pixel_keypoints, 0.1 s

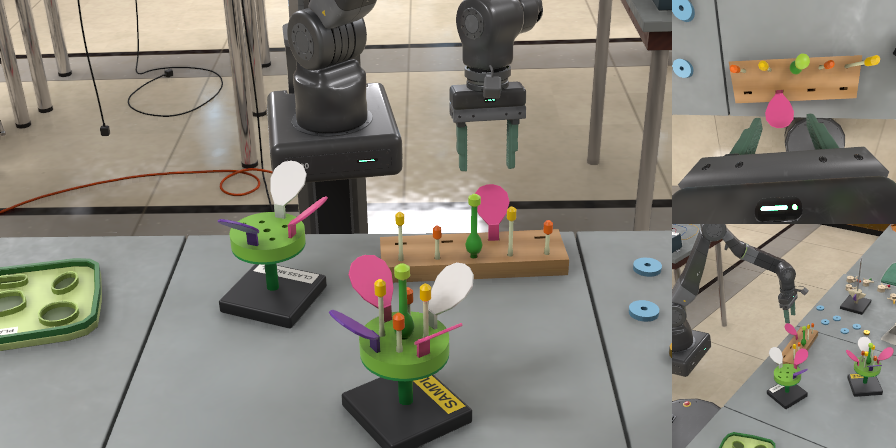R 237 -99 1601, 5 92 39, -100 6 -1, 64. Camera 878, -6 -87 -50

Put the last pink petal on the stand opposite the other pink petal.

R655311510681418509628421511
